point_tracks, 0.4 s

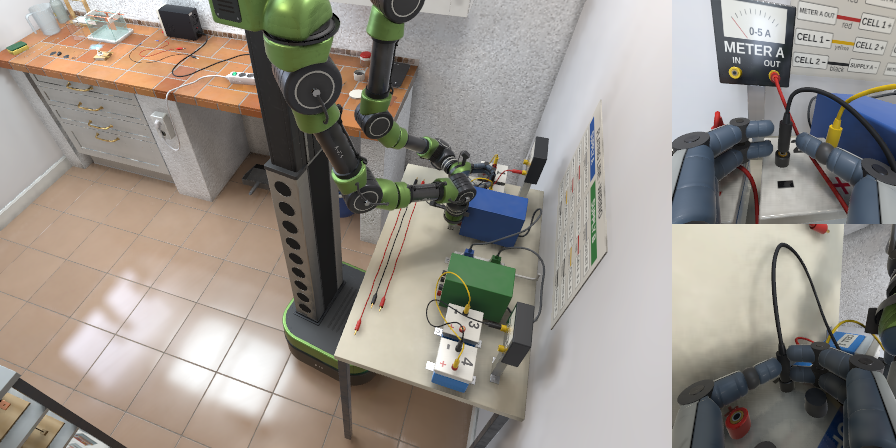R 422 -45 1530, 29 -3 96, 25 -96 -11, 5, tips 0 -11 126, 12 11 130, -12 11 130. L 542 -147 1493, 88 33 -33, -46 69 -56, 21, tips 0 20 130, 12 -18 131, -12 -18 131. Base. Camera 1180, -4 -65 -76
0: (453.9, 210.4, 1.415)
1: (453.9, 213.6, 1.531)
2: (455.9, 206.7, 1.529)
3: (0.000, -0.011, 0.126)
4: (0.012, 0.011, 0.130)
5: (-0.012, 0.011, 0.130)
10: (458.6, 170.2, 1.533)
11: (491.3, 184.0, 1.481)
12: (494.4, 176.5, 1.504)
13: (0.000, 0.020, 0.130)
14: (0.012, -0.018, 0.131)
15: (-0.012, -0.018, 0.131)
base: (0.000, 0.000, 0.000)

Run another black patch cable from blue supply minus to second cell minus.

0: (455.5, 210.6, 1.413)
1: (455.7, 213.0, 1.528)
2: (457.3, 207.5, 1.526)
3: (0.000, 0.003, 0.117)
4: (0.012, -0.002, 0.122)
5: (-0.012, -0.001, 0.122)
10: (459.4, 169.0, 1.527)
11: (492.5, 182.0, 1.478)
12: (494.9, 176.4, 1.496)
13: (0.000, 0.014, 0.126)
14: (0.012, -0.014, 0.129)
15: (-0.012, -0.014, 0.129)
